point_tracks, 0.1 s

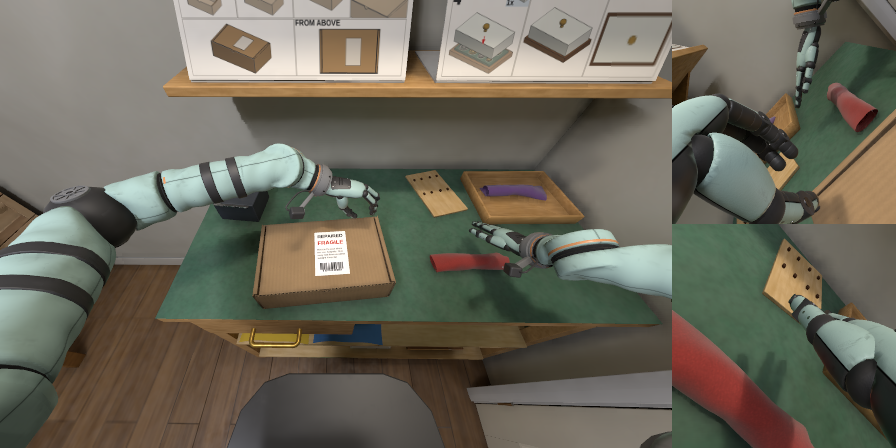R 364 75 541, -1 59 80, 0 -80 59, 24, tips 48 86 63, 22 120 82, 4 126 89. L 61 -27 518, 39 55 73, -92 27 29, 29, tips 12 -19 104, 18 -60 105, 3 -60 105. Base. Head 0 43. Camera 536, 0 -62 -79
0: (519.1, 225.1, 0.444)
1: (489.5, 262.6, 0.528)
2: (482.1, 246.3, 0.554)
3: (0.048, 0.086, 0.063)
4: (0.022, 0.120, 0.082)
5: (0.004, 0.126, 0.089)
10: (342.6, 174.4, 0.430)
11: (351.7, 214.4, 0.525)
12: (371.7, 208.4, 0.511)
13: (0.012, -0.019, 0.104)
14: (0.018, -0.060, 0.105)
15: (0.003, -0.060, 0.105)
base: (0.000, 0.000, 0.000)
head: (0.001, 0.751)

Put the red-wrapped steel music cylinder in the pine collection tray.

0: (519.0, 225.2, 0.444)
1: (491.6, 267.4, 0.520)
2: (480.2, 242.1, 0.561)
3: (0.058, 0.034, 0.095)
4: (0.019, 0.098, 0.100)
5: (0.003, 0.107, 0.101)
10: (342.5, 174.5, 0.430)
11: (351.7, 214.4, 0.525)
12: (371.8, 208.5, 0.511)
13: (0.013, -0.019, 0.104)
14: (0.018, -0.059, 0.105)
head: (-0.001, 0.750)
